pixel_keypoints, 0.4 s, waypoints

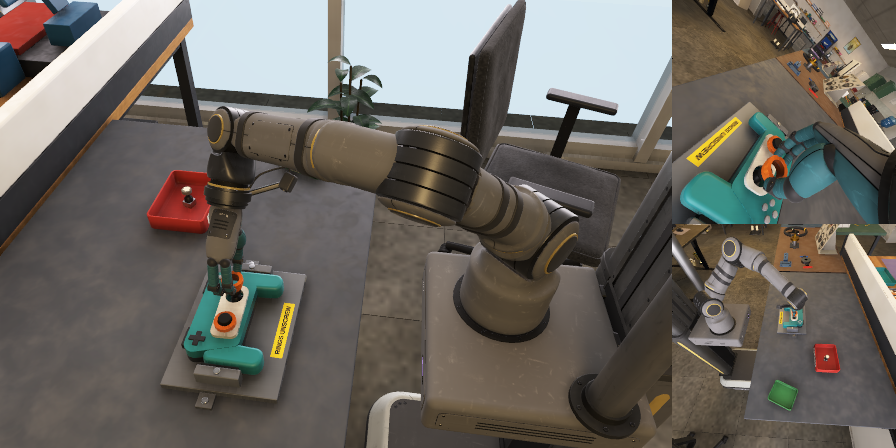R -156 81 761, -2 71 70, -25 67 -69, 25, tips 13 20 104, 20 57 105, 5 57 105. Base. Camera 1560, 1 -72 -70

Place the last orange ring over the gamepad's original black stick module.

R386496504401571497394594510t502520494i498489497m500490497 B500500500
